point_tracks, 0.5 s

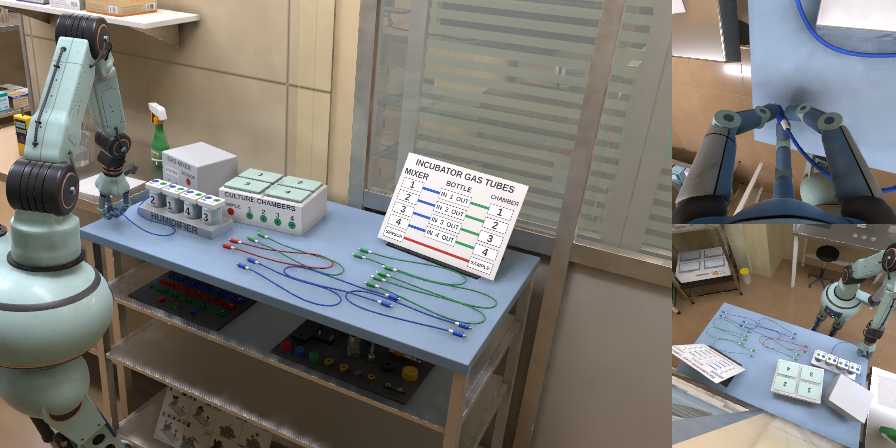R -662 -31 2049, -20 78 59, 53 59 -60, 10, tips 0 -16 145, 9 4 146, -12 6 146. Base. Camera 897, 5 -91 -42
0: (111.6, 179.1, 1.978)
1: (109.5, 209.4, 2.058)
2: (112.9, 215.3, 2.040)
3: (0.000, -0.016, 0.145)
4: (0.009, 0.004, 0.146)
5: (-0.012, 0.006, 0.146)
base: (0.000, 0.000, 0.000)

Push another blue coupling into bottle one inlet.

0: (111.2, 176.8, 1.975)
1: (109.8, 208.2, 2.052)
2: (112.1, 212.1, 2.040)
3: (0.000, -0.007, 0.142)
4: (-0.005, -0.002, 0.137)
5: (0.004, -0.001, 0.137)
